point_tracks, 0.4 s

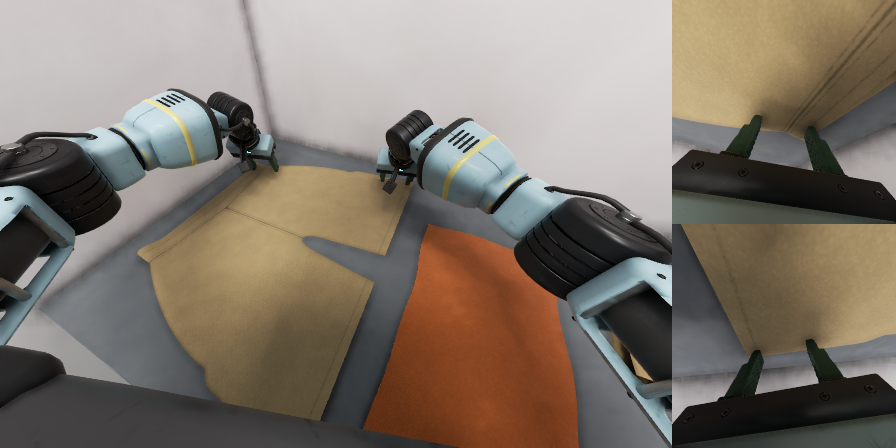R 171 -130 645, 12 22 97, -97 -16 16, 60. L -218 -176 682, 5 30 95, -99 -10 8, 60. Base. Head 8 48. Camera 1230, 0 -67 -74
0: (401.3, 156.8, 0.528)
1: (408.8, 179.7, 0.638)
2: (380.5, 176.0, 0.651)
10: (246.9, 139.5, 0.568)
11: (250.8, 164.3, 0.685)
12: (276.3, 166.3, 0.679)
base: (0.000, 0.000, 0.000)
head: (0.141, 0.838)

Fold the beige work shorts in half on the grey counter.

0: (400.9, 158.2, 0.531)
1: (408.4, 180.8, 0.641)
2: (380.3, 177.1, 0.654)
10: (247.5, 141.7, 0.572)
11: (251.3, 165.9, 0.689)
12: (276.7, 168.0, 0.683)
head: (0.142, 0.837)
